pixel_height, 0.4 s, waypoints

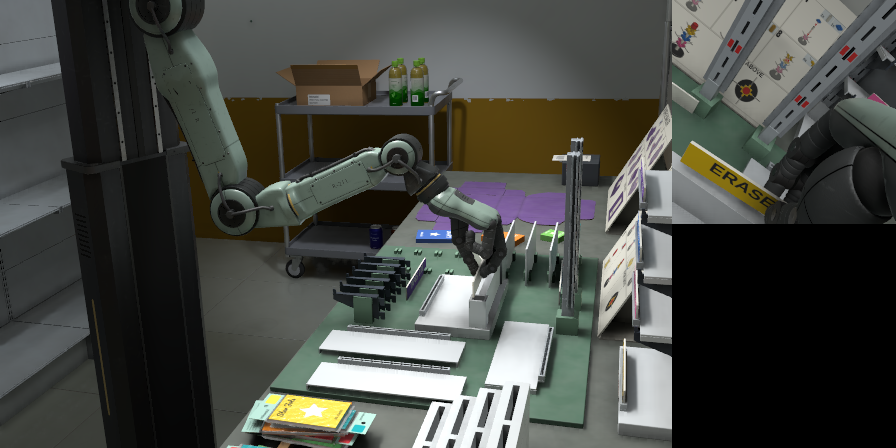R 246 568 1501, 8 100 -5, 95 -9 -30, 0, tips 19 47 148, 31 65 150, 7 65 149, -13 51 68. Base. Camera 705, -1 30 95, 100 5 0

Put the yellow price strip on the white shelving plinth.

R438250138499501500500t501510497i499495498m500496498r500500500 B500500500
